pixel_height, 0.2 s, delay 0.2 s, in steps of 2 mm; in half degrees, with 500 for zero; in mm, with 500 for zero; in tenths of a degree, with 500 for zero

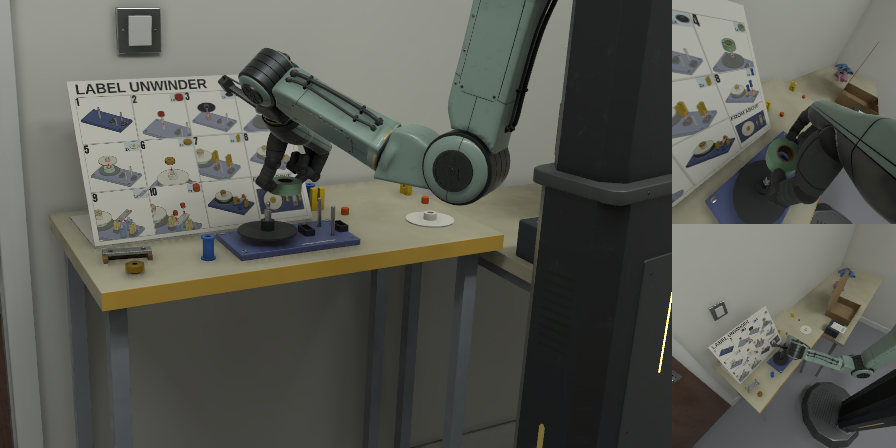R -75 416 1499, -21 95 21, 68 -1 73, 33, tips 20 21 134, 21 92 137, 8 54 76, -14 51 68. Base. Camera 1372, 1 31 95, 100 -4 0

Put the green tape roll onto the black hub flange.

R268191474499500501485t502512497i502487497m500500500r500499501 B500500500
